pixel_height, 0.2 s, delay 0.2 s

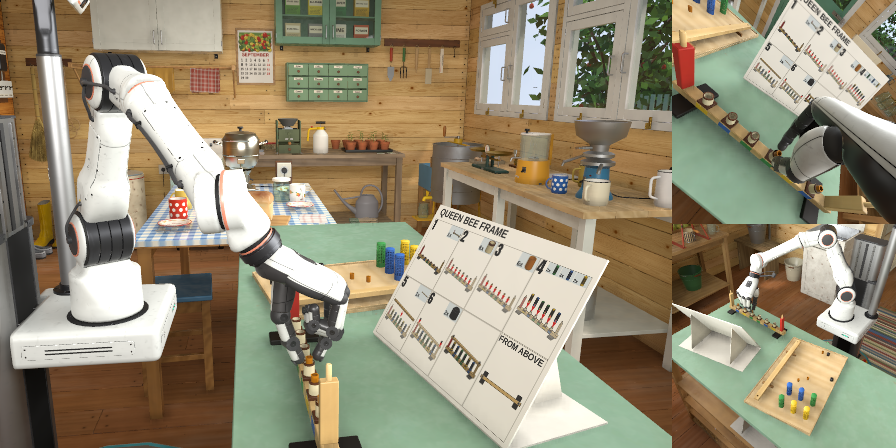R -40 405 820, 0 100 -1, 94 1 33, 3, tips 22 47 177, 23 82 178, 9 62 95, -14 59 84, -31 58 76. Base. Camera 486, 0 23 97, 100 -1 0

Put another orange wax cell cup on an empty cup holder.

R313322113500504500507t500496500i498507500m500499508r500499508l500499506 B500500500
